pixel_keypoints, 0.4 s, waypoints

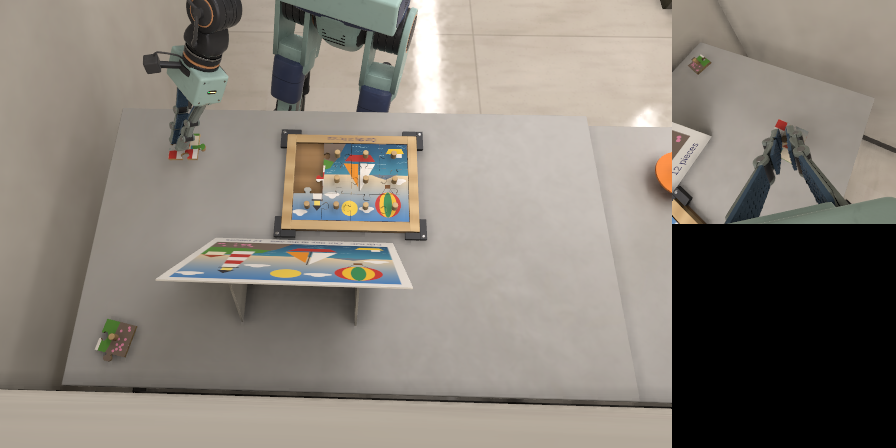R -312 -172 932, -42 62 66, -63 -73 28, 10. Base. Camera 895, -1 -35 -94

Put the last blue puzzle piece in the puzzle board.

R379311485381398482372393476 B500500500
